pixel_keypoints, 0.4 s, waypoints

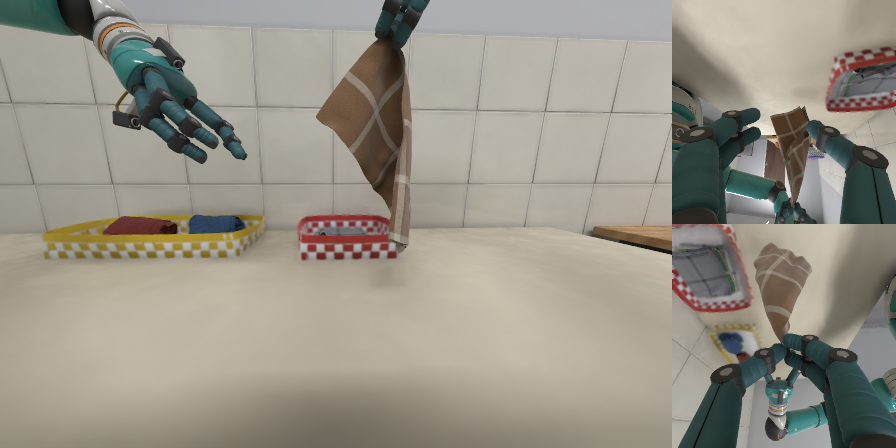R 64 -219 259, -47 87 16, 4 20 -98, 0, tips 0 -6 144, 12 7 146, -12 7 146. L -148 -98 287, 68 73 4, 18 -21 96, 49, tips 0 33 145, 12 -33 147, -12 -33 147. Base. Head -3 12. Camera 935, 0 -98 -21

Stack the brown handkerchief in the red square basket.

R611096499t500501500i500499499m500498499 L317258413423338435403314432t500500500i500501500m500501500 B500500500
